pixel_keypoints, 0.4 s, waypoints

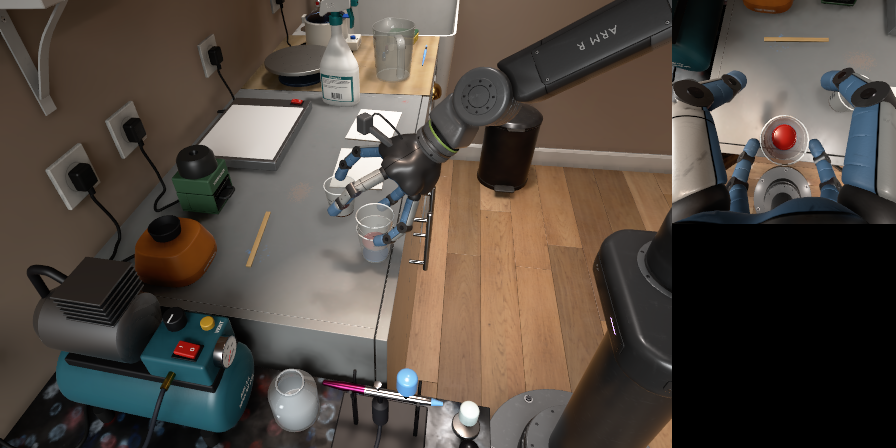R 40 -30 728, -62 53 58, 63 -10 77, 109, tips 0 -63 147, 62 0 147, -3 63 147, -62 3 147. Camera 567, -7 -75 -66

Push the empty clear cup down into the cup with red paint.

R572357475488431470545429489t500491500i509500500m503508500r491498500
